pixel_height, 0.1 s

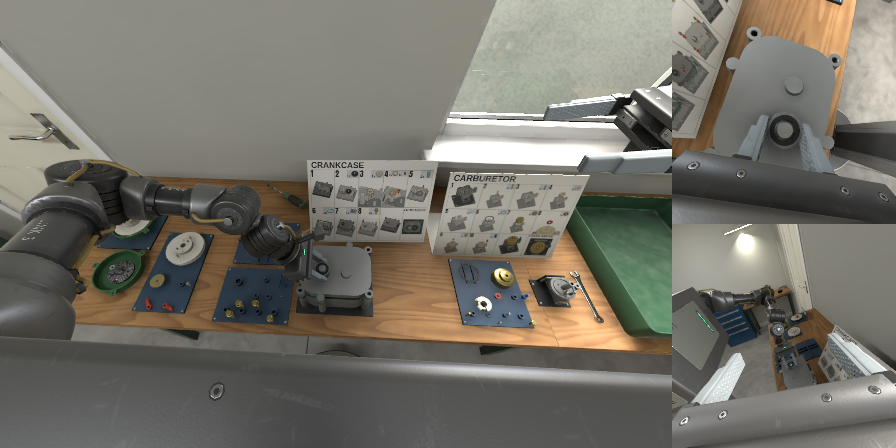R 309 201 275, -96 24 15, 18 8 98, 110. L -38 616 266, 53 85 1, 1 0 -100, 41. Base. Head 3 56. Camera 749, 0 83 56, 100 0 0

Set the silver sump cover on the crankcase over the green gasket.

R572134549 L321270128500500499460 B500500500 E500500
